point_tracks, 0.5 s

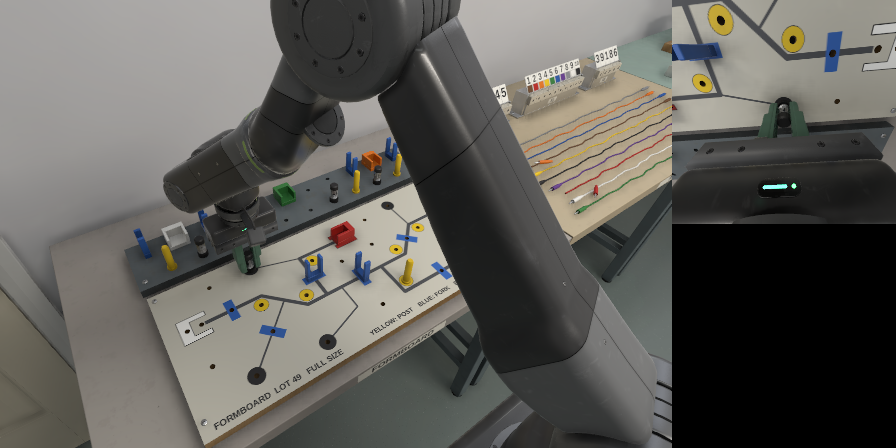R -160 70 751, -2 72 69, -83 37 -41, 16. Base. Camera 591, 2 -72 -69
0: (238.2, 212.8, 0.668)
1: (256.9, 257.3, 0.759)
2: (238.7, 265.5, 0.744)
base: (0.000, 0.000, 0.000)

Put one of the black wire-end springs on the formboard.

0: (238.3, 213.1, 0.669)
1: (261.6, 255.5, 0.763)
2: (233.8, 267.9, 0.741)
